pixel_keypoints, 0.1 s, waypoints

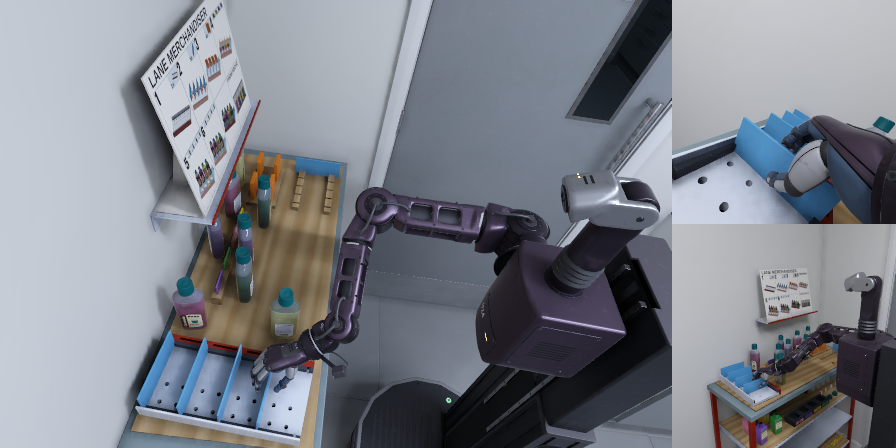R -140 342 874, -40 83 39, -88 -23 -42, 26, tips 13 20 104, 17 59 105, 4 59 105, -11 59 102, -23 60 92. Base. Camera 954, 12 -67 -73

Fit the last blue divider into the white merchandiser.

R453680500444742501421740498t500500500i500500500m500500500r500501500l500500500 B500499500
